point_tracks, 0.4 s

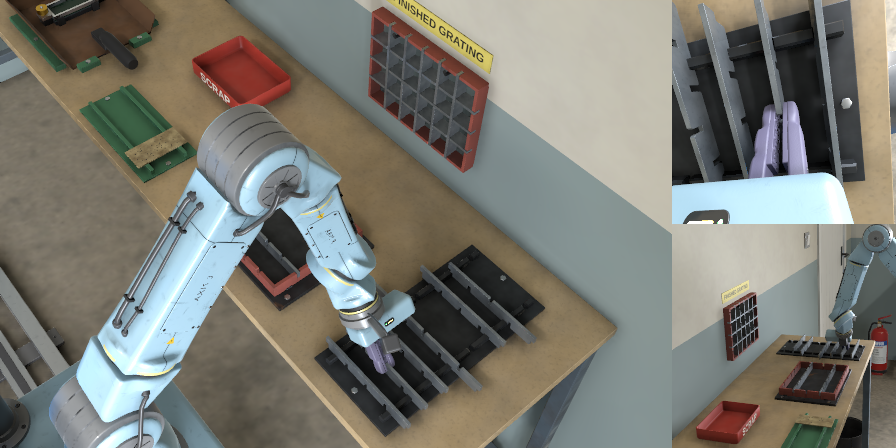R 72 214 1260, 34 85 41, -77 50 -40, 5. Base. Camera 1145, 0 -62 -78
0: (356.4, 298.8, 1.211)
1: (387.7, 357.3, 1.265)
2: (375.7, 366.3, 1.255)
base: (0.000, 0.000, 0.000)

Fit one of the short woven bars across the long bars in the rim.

0: (356.5, 295.9, 1.205)
1: (386.8, 355.6, 1.258)
2: (377.1, 363.0, 1.250)
